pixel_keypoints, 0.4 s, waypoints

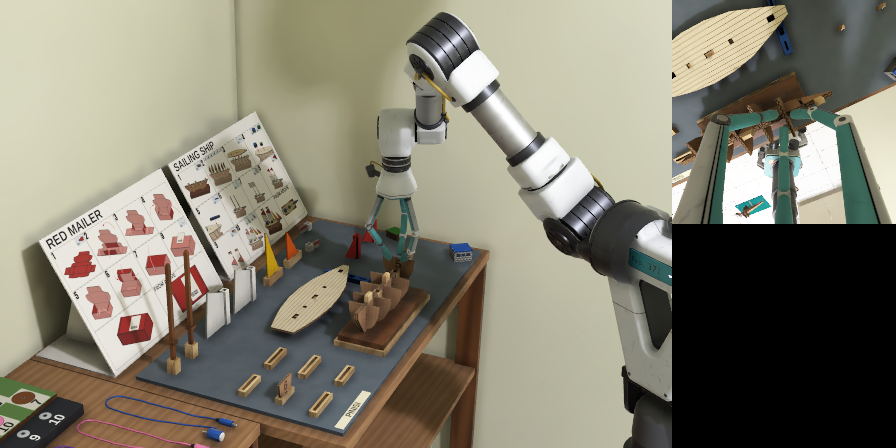R 131 65 2255, 3 89 45, 99 -10 14, 22, tips 0 -17 199, 15 9 199, -15 9 199. Base. Camera 1118, 1 -91 -41

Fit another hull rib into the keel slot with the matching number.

R562461500551536503573533502t500500500i501500500m500500500 B500500500
